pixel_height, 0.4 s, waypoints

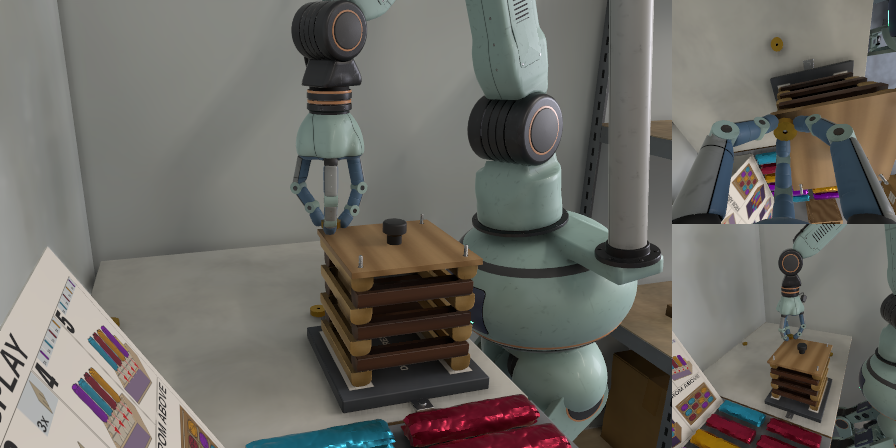R -9 247 790, 0 100 0, 89 0 -45, 22, tips 0 -16 145, 14 13 147, -20 10 147. Base. Camera 444, 0 31 95, 100 0 0

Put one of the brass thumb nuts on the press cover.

R330218196500604500486t500507497i487491493m511497496 B500500500
